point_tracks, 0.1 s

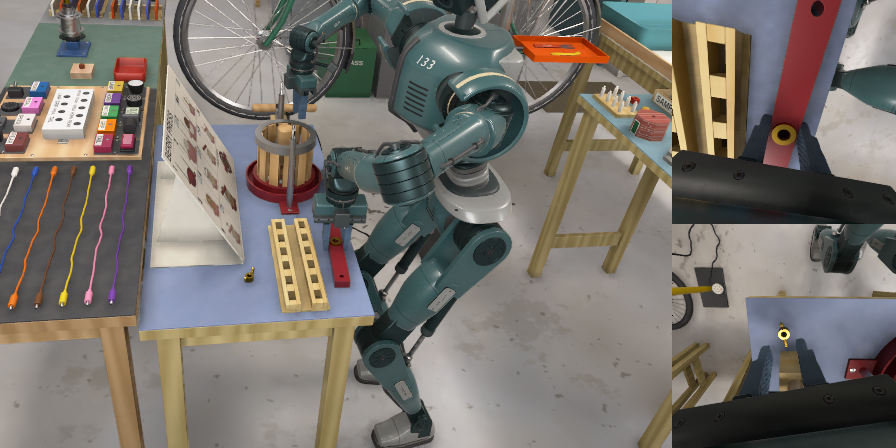R -103 -317 1774, -9 80 59, 41 57 -71, 30. L -1 44 1396, -10 80 59, 99 1 15, 32. Base. Camera 872, 9 -80 -59
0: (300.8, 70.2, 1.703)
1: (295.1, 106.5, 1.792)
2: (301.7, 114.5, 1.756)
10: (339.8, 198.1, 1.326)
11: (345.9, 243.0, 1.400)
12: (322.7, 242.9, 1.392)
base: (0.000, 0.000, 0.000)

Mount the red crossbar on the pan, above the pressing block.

0: (300.2, 78.4, 1.718)
1: (294.6, 114.0, 1.807)
2: (300.8, 122.1, 1.771)
10: (339.7, 198.0, 1.326)
11: (339.0, 242.8, 1.398)
12: (329.5, 242.8, 1.394)
